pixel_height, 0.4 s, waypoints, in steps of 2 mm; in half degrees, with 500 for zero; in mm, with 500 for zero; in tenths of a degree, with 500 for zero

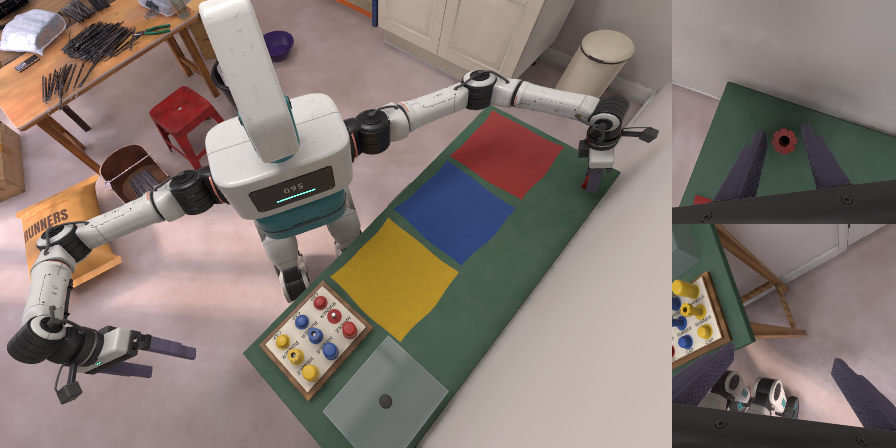R -460 792 69, 40 92 -7, -90 37 -24, 128. L 647 889 553, 32 94 -10, -29 0 -96, 46. Base. Camera 1702, -9 89 45, 100 10 0

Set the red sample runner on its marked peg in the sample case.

R167362455 L591180406500500500493 B500500500
